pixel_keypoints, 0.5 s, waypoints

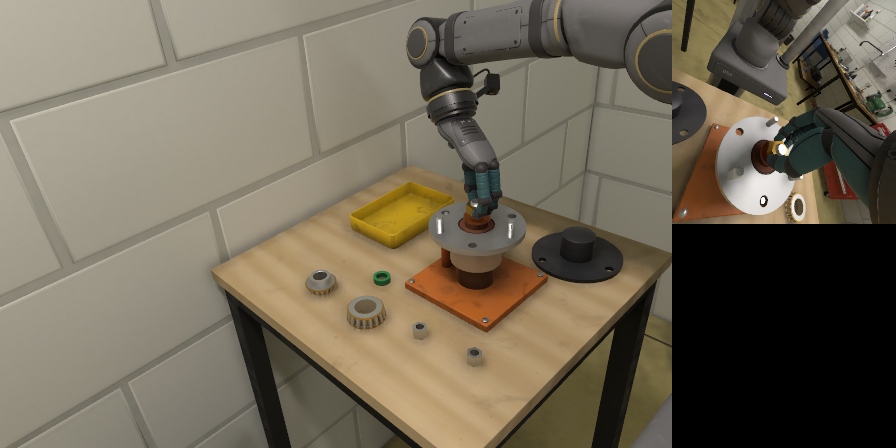R 187 -27 720, 11 85 51, 21 48 -85, 17, tips 14 25 104, 20 54 105, 5 55 105. Base. Camera 504, -12 -85 -51

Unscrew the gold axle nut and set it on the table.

R641340500635462491643473509t495515495i499493498m501492497 B500500500
